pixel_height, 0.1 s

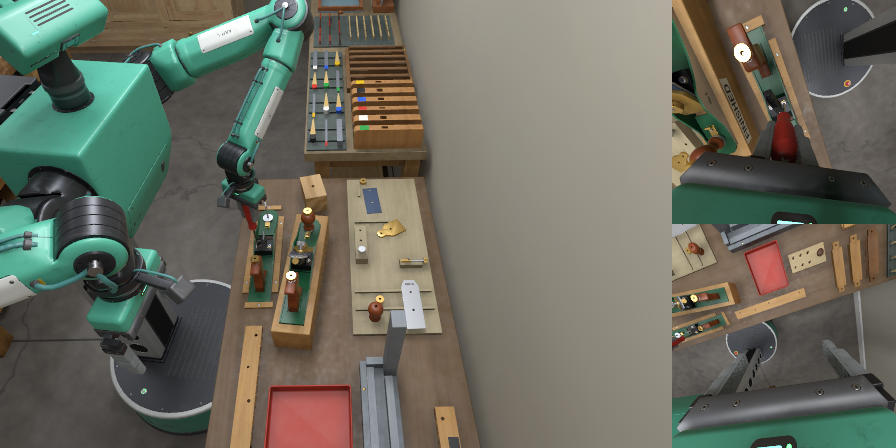R -274 593 316, 0 100 0, -12 0 -99, 110. L -251 935 845, 1 100 1, -86 0 51, 27. Base. Camera 1116, -1 76 65, 100 1 0

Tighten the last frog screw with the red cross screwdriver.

R151327522 L249215178500557500473 B500500500
